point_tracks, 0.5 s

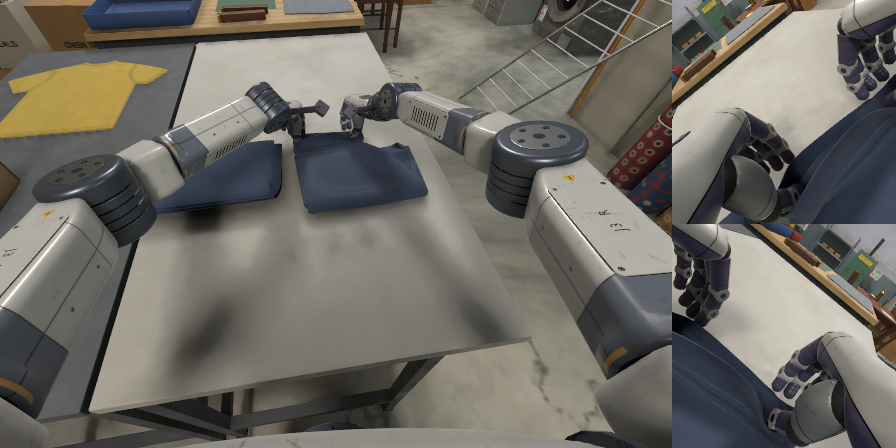R 34 -253 821, -21 42 88, -41 -86 31, 15, tips 15 30 124, 21 60 125, 4 61 125, -12 56 122, -27 57 109. L -95 -228 800, 10 44 89, -2 90 -44, 22, tips 15 -28 125, 21 -65 125, 4 -66 125, -12 -66 121, -27 -68 109. Base. Head -3 52. Camera 516, 0 -62 -78
0: (360.2, 93.2, 0.716)
1: (350.4, 133.8, 0.816)
2: (344.8, 123.8, 0.827)
3: (0.015, 0.030, 0.124)
4: (0.021, 0.060, 0.125)
5: (0.004, 0.061, 0.125)
6: (-0.012, 0.056, 0.122)
7: (-0.027, 0.057, 0.109)
10: (287.7, 98.9, 0.692)
11: (298.2, 142.0, 0.790)
12: (299.4, 129.5, 0.809)
13: (0.015, -0.028, 0.125)
14: (0.021, -0.065, 0.125)
15: (0.004, -0.066, 0.125)
16: (-0.012, -0.066, 0.121)
17: (-0.027, -0.068, 0.109)
base: (0.000, 0.000, 0.000)
head: (-0.050, 0.901)

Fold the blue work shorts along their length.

0: (361.2, 93.2, 0.719)
1: (348.8, 129.9, 0.826)
2: (343.1, 116.6, 0.834)
3: (0.014, 0.028, 0.124)
4: (0.021, 0.065, 0.125)
5: (0.004, 0.065, 0.125)
6: (-0.012, 0.064, 0.121)
7: (-0.028, 0.067, 0.109)
10: (285.5, 98.0, 0.696)
11: (296.7, 136.5, 0.802)
12: (297.7, 123.1, 0.816)
14: (0.021, -0.066, 0.125)
16: (-0.013, -0.065, 0.122)
